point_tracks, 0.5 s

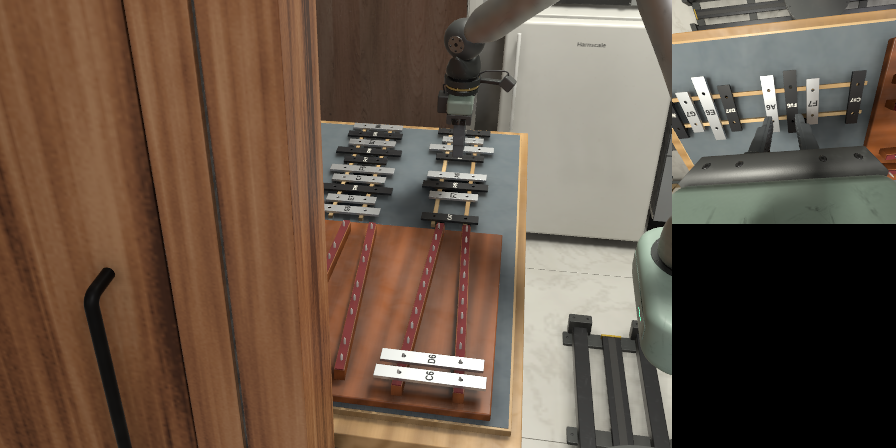R 246 -155 1642, 3 85 53, -20 52 -83, 32. Base. Camera 1714, -3 -85 -53
0: (460.9, 89.8, 1.578)
1: (458.8, 140.1, 1.663)
2: (456.7, 151.6, 1.620)
base: (0.000, 0.000, 0.000)

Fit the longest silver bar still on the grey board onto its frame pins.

0: (464.4, 71.6, 1.684)
1: (462.1, 119.6, 1.769)
2: (460.2, 129.9, 1.727)
